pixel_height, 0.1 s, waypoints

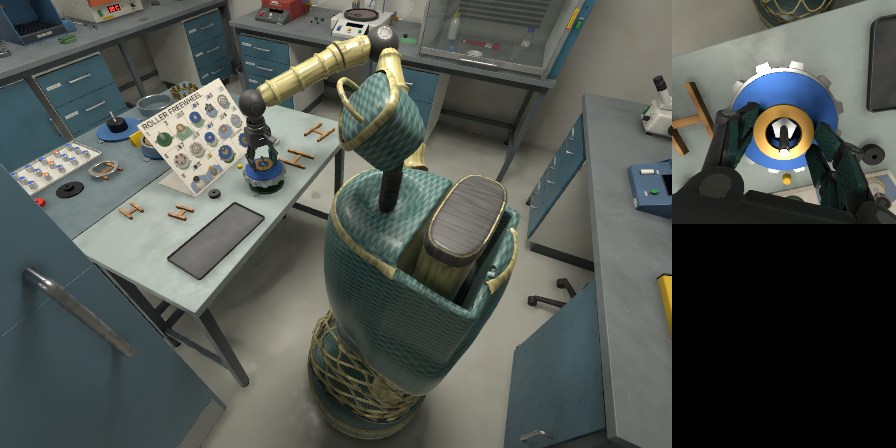R -263 735 985, -1 100 0, -84 0 -55, 69. Base. Camera 837, 1 74 68, 100 -2 0

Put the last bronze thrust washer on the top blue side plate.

R263164092500500500490
